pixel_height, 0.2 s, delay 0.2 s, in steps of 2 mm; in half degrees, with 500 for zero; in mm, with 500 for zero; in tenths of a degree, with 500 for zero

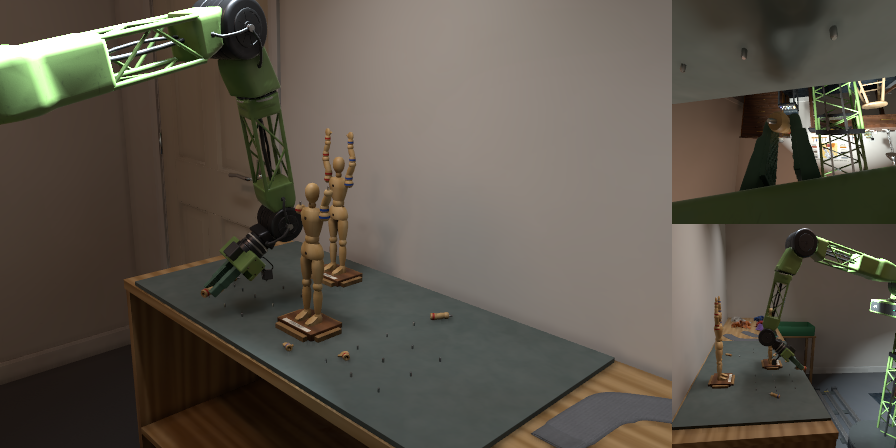R -295 576 1404, -68 65 -34, 58 19 -79, 16. Base. Camera 1487, 0 28 96, 100 -1 0

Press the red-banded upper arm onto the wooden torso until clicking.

R221262493546439526484 B500500500
